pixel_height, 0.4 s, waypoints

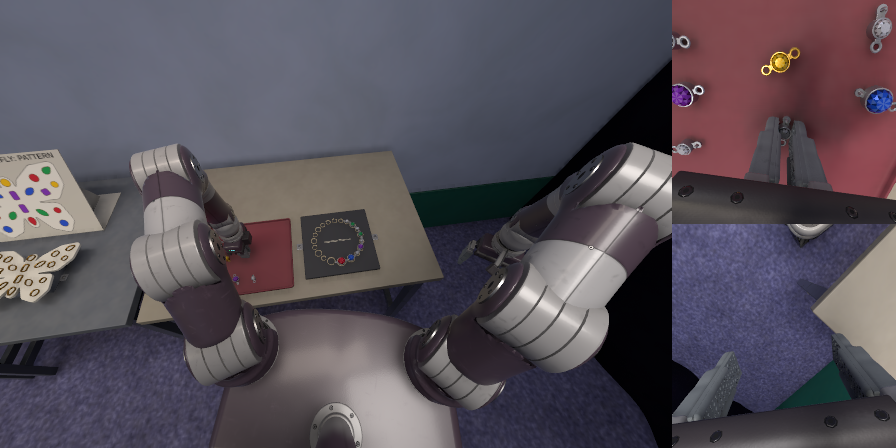R 417 654 285, 0 100 0, -87 0 49, 94. L -322 772 391, 0 100 -1, -8 1 100, 13. Base. Camera 791, 0 83 55, 100 0 0

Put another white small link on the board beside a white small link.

R479266138 L243249036500500500497
